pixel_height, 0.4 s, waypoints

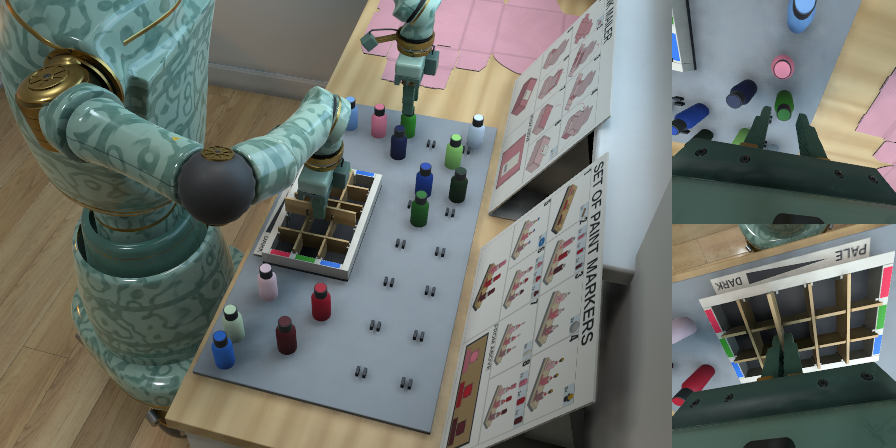R -36 918 880, -4 100 2, 27 -1 96, 3. L 137 891 1144, 0 100 -1, 28 1 96, 36. Base. Camera 983, -1 74 68, 100 1 0

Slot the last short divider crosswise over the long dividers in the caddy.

R319211062500502501497 L409106078500500500500 B500500500
